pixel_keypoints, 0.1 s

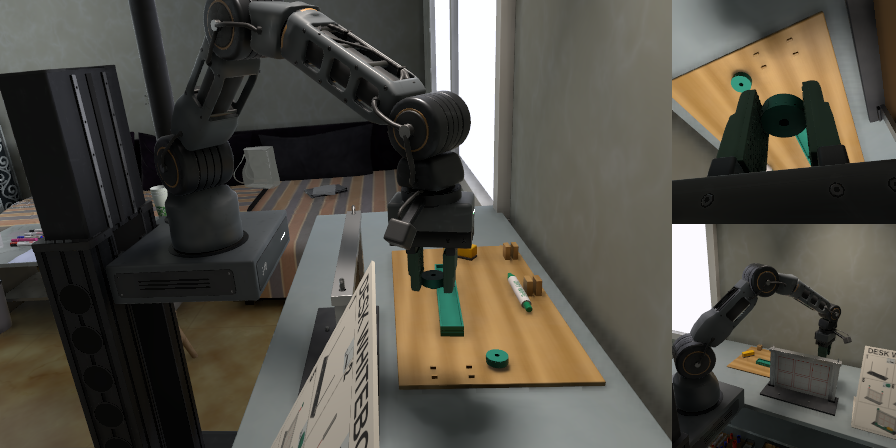R 121 66 622, 9 94 32, -95 -2 32, 28. Base. Camera 446, -9 -94 -33

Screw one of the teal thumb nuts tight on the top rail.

R570400443582549453566548441 B500500500
